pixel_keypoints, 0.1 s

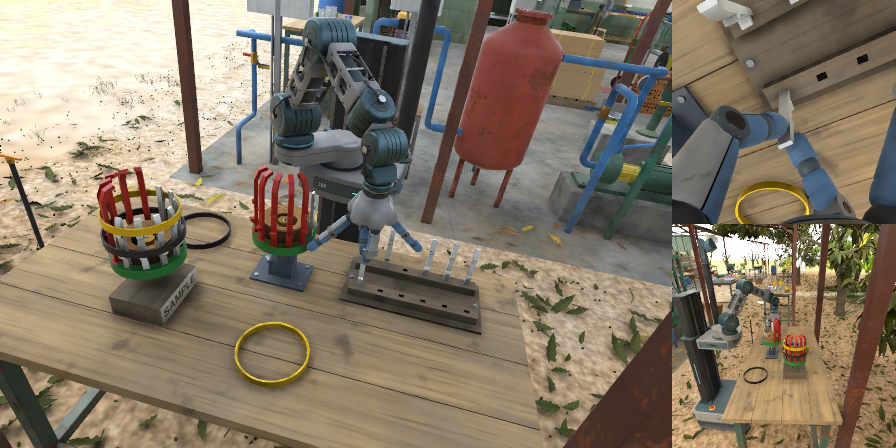R 67 65 954, -10 82 56, 12 57 -81, 5, tips 0 -10 158, 124 0 139, 0 15 158, -124 0 138. Base. Camera 714, 10 -82 -56

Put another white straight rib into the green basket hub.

R536475500527536497529544503t500514491i493500506m500478486r507500506 B500500500
